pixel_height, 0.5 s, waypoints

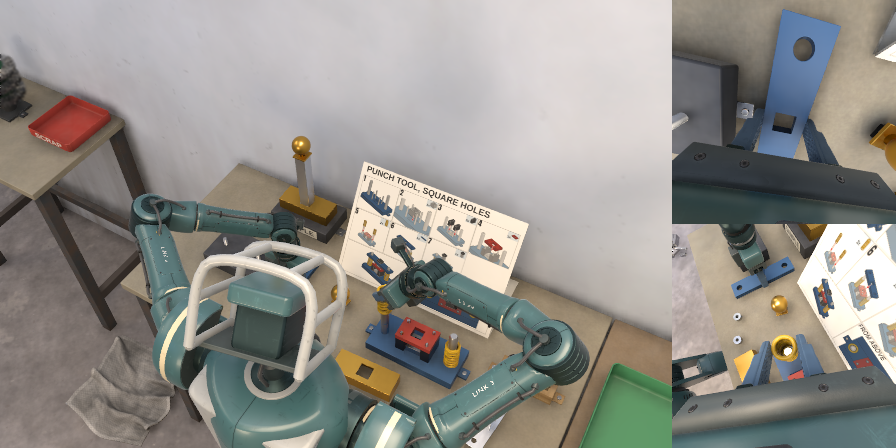R 46 1241 904, -43 79 44, 72 0 69, 34. L -184 1414 1067, 0 100 1, 84 1 -54, 54. Base. Camera 1429, -4 75 66, 100 5 0

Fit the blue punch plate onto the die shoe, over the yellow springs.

R385309112500500500466 L291281014500500500490 B500500500
